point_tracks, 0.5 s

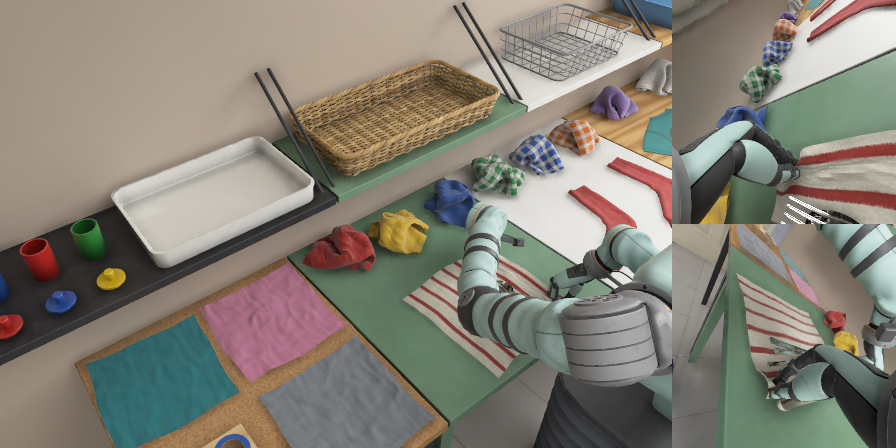R 504 179 1318, 4 76 65, -99 -7 15, 0, tips 13 36 105, 19 46 105, 2 40 105. L 362 69 1455, 4 76 64, -17 64 -75, 0, tips 13 -32 105, 19 -41 105, 4 -40 104. Base. Camera 1028, -4 -76 -65
0: (571.5, 264.6, 1.241)
1: (564.5, 303.2, 1.317)
2: (555.2, 302.3, 1.320)
3: (0.013, 0.036, 0.105)
4: (0.019, 0.046, 0.105)
5: (0.002, 0.040, 0.105)
10: (487.1, 213.4, 1.378)
11: (481.2, 253.6, 1.448)
12: (481.0, 248.2, 1.463)
13: (0.013, -0.032, 0.105)
14: (0.019, -0.041, 0.105)
15: (0.004, -0.040, 0.104)
base: (0.000, 0.000, 0.000)

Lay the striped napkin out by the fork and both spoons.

0: (570.2, 261.9, 1.222)
1: (563.1, 301.3, 1.298)
2: (553.6, 300.5, 1.301)
3: (0.015, 0.060, 0.095)
4: (0.017, 0.032, 0.100)
5: (0.004, 0.032, 0.101)
10: (484.1, 209.1, 1.363)
11: (478.3, 250.0, 1.433)
12: (478.2, 244.5, 1.448)
13: (0.015, -0.056, 0.095)
14: (0.015, -0.026, 0.098)
15: (0.004, -0.034, 0.101)
